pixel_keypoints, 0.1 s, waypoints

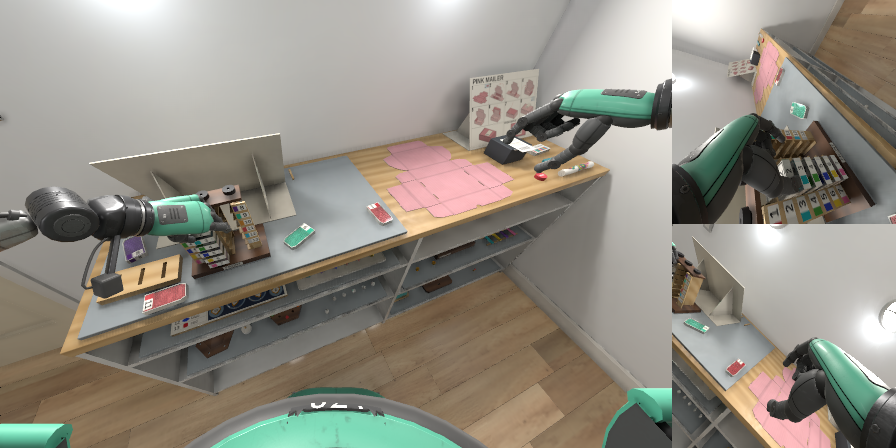R 345 -131 405, -23 43 87, -59 -77 23, 38, tips 15 10 124, 15 83 125, 6 44 74, -10 40 66, -22 39 59. L -281 23 494, -18 26 95, -93 28 -25, 38, tips 15 -10 124, 16 -83 126, 6 -43 74, -10 -40 66, -21 -39 59. Base. Head 0 45. Camera 548, 0 -68 -73

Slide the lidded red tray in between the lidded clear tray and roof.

R775295496703409496676372499t500500500i500500500m500500500r500501500l500501500 L344501448358528462384517459t499501500i500500500m500500500r500500499l500500500 B500499500 E499500
